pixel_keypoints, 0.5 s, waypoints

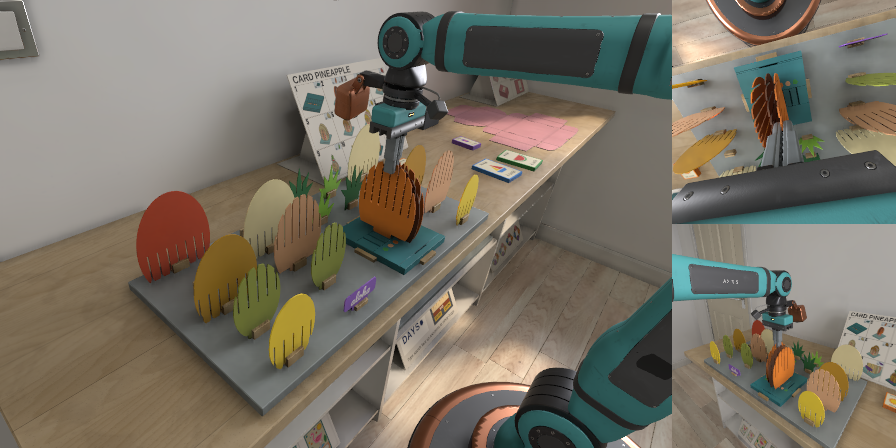R 107 -112 798, -6 84 53, -65 37 -66, 2. Camera 520, 6 -84 -53

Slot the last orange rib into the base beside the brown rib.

R562329508556419505551422510
